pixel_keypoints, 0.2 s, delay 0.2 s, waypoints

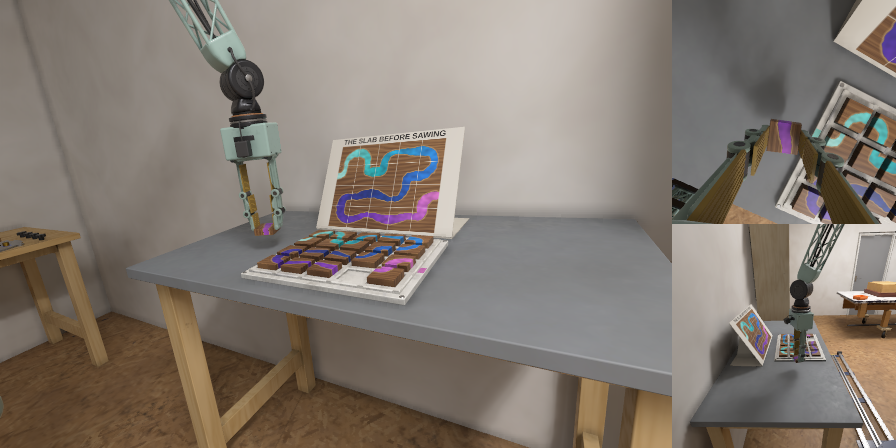R -184 -11 895, 11 96 27, 97 -5 -23, 50. Base. Camera 1102, -11 -96 -25

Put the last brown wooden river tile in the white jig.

R426430391422507380448502406 B500500500
